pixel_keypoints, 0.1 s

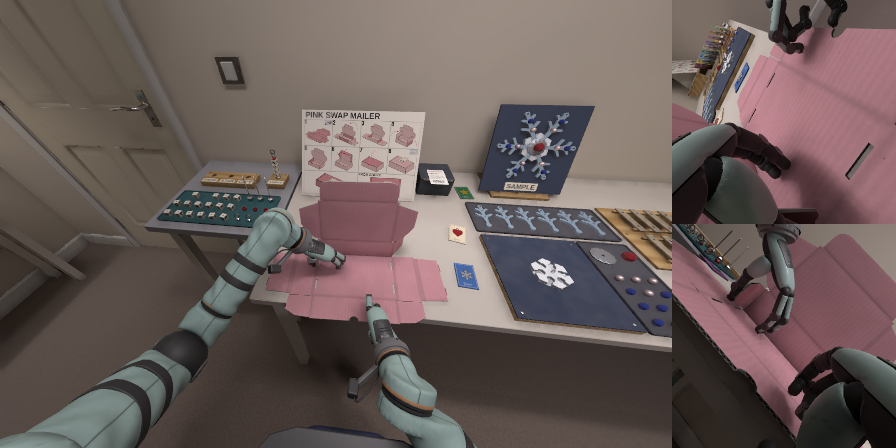R 81 224 534, -3 30 95, -8 -95 29, 29, tips 13 11 91, 13 68 91, 5 36 63. L -28 113 621, 5 52 86, -100 -4 8, 57, tips 12 -4 105, 17 -73 105, 4 -74 105. Base. Camera 534, -2 -71 -71

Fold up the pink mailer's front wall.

R542642529534652521530616524t500500500i501500500m500500500 L485536515474561513504564513t500500500i501496500m500500500 B500500500
